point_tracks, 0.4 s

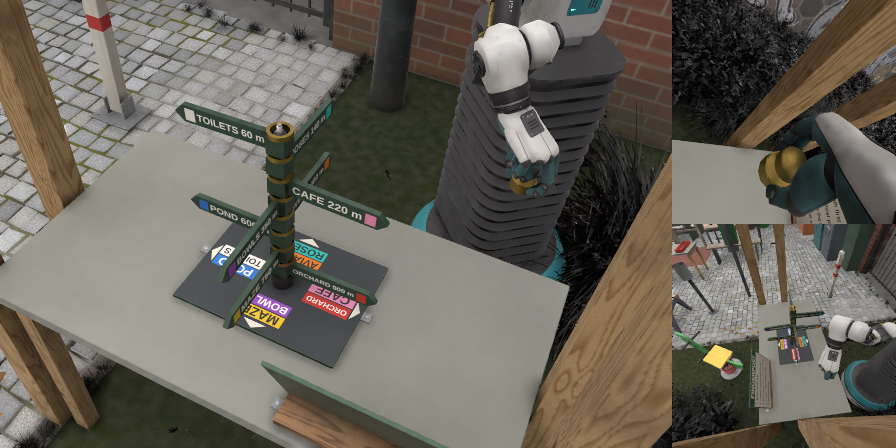R 326 -77 1121, -5 68 73, 62 60 -51, 35, tips 14 21 124, 24 71 125, 6 71 125, -10 42 56, -22 42 51. Base. Camera 1187, 4 -68 -73
0: (542.9, 123.8, 1.032)
1: (511.4, 169.8, 1.135)
2: (535.6, 187.6, 1.107)
3: (0.014, 0.021, 0.124)
4: (0.024, 0.071, 0.125)
5: (0.006, 0.071, 0.125)
6: (-0.010, 0.042, 0.056)
7: (-0.022, 0.042, 0.051)
base: (0.000, 0.000, 0.000)

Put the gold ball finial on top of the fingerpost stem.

0: (544.1, 120.5, 1.028)
1: (515.5, 169.5, 1.126)
2: (533.5, 182.3, 1.106)
3: (0.017, 0.042, 0.119)
4: (0.023, 0.060, 0.123)
5: (0.006, 0.061, 0.122)
6: (-0.011, 0.042, 0.056)
7: (-0.022, 0.041, 0.051)
